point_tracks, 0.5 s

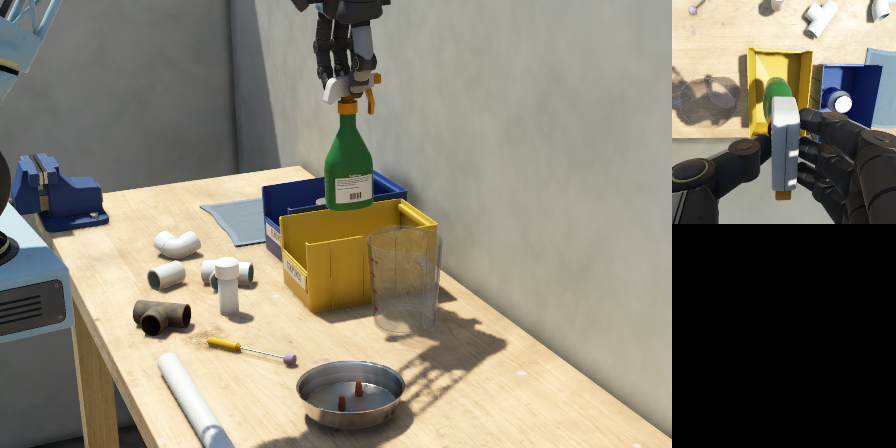R 24 -234 1824, 0 91 41, -36 -38 85, 18, tips 0 -22 175, 30 19 178, 0 20 177, -30 20 177. Camera 776, -2 -94 -34
0: (350.8, 6.3, 1.775)
1: (354.4, 82.6, 1.808)
2: (345.7, 76.3, 1.840)
3: (0.000, -0.022, 0.175)
4: (0.030, 0.019, 0.178)
5: (0.000, 0.020, 0.177)
6: (-0.030, 0.020, 0.177)

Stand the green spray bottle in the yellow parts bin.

0: (350.0, 10.0, 1.782)
1: (351.7, 84.7, 1.821)
2: (346.4, 80.7, 1.841)
3: (0.000, 0.002, 0.164)
4: (0.030, 0.006, 0.173)
5: (0.000, 0.008, 0.173)
6: (-0.030, 0.007, 0.173)
